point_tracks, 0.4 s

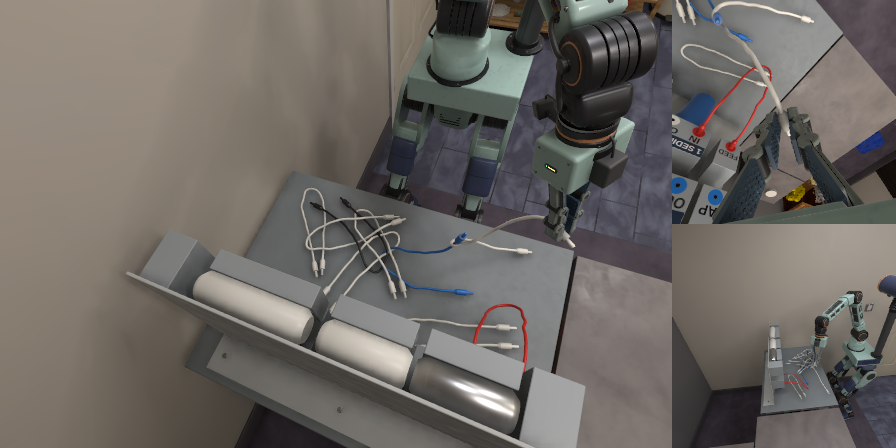R 346 0 617, 26 62 74, 84 -52 14, 12. Base. Camera 948, -14 -47 -87
0: (574.3, 166.8, 0.528)
1: (552.0, 228.8, 0.615)
2: (568.2, 217.8, 0.620)
base: (0.000, 0.000, 0.000)

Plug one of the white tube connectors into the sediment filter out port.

0: (601.1, 140.6, 0.451)
1: (563.6, 216.7, 0.537)
2: (578.7, 213.9, 0.537)
